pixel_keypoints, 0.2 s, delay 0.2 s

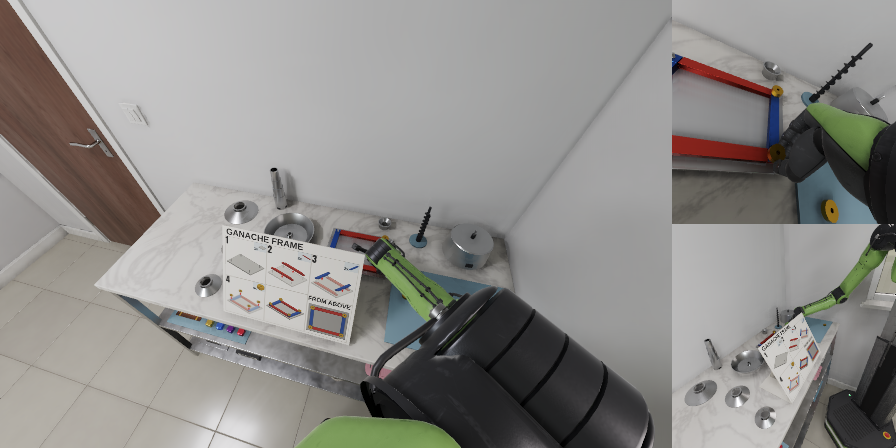R 164 157 934, -6 71 70, 61 -53 59, 14, tips 15 30 123, 20 64 125, 6 54 124, -11 43 56. Base. Head -38 48. Camera 837, 0 -67 -74

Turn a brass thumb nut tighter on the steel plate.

R552532500544567505546562496t506530487i500477491m499495498r500500500 B500500500
